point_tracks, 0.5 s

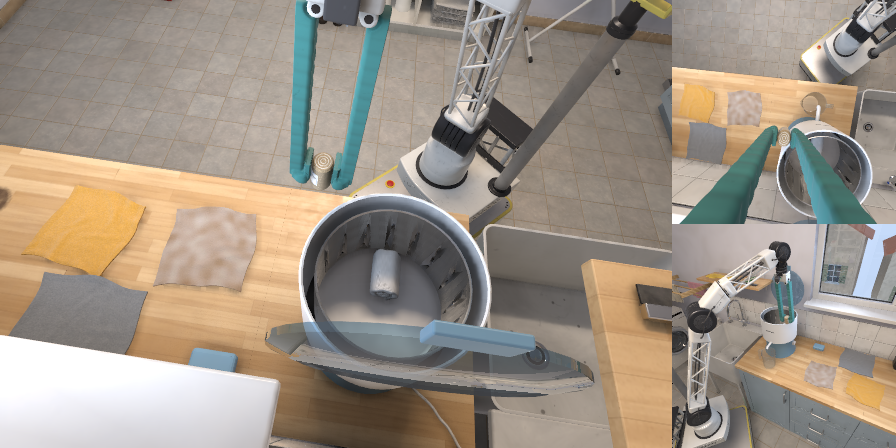R -21 -88 597, -12 52 84, 98 18 3, 33. Camera 913, 5 -47 -88
0: (329.7, 107.0, 0.495)
1: (305.0, 163.6, 0.596)
2: (338.0, 169.8, 0.597)

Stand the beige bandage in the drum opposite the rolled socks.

0: (390.3, 166.3, 0.452)
1: (355.8, 218.7, 0.552)
2: (387.8, 224.2, 0.553)
